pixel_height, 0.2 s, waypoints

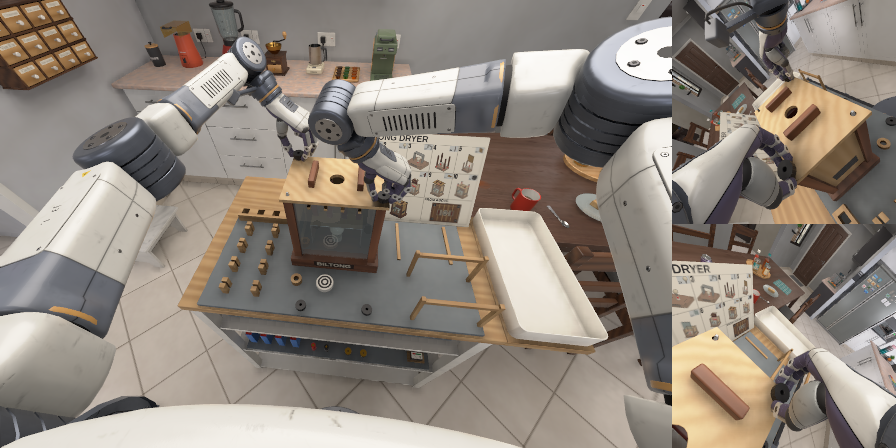R 103 379 403, 0 100 0, 100 0 8, 20, tips 15 30 124, 24 65 125, 6 64 125, -10 43 56, -22 42 51. L -98 380 562, 0 100 0, -96 0 27, 20, tips 14 -29 124, 23 -64 125, 5 -64 125, -10 -43 56, -22 -42 51. Base. Head 6 50. Camera 692, 0 76 65, 100 0 0

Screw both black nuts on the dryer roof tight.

R382194314500482500499t500499500i500501500m500501500r500500500l501499501 L297152314500481500499t500501500i500499500m500499500r500501500l501501501 B500500500
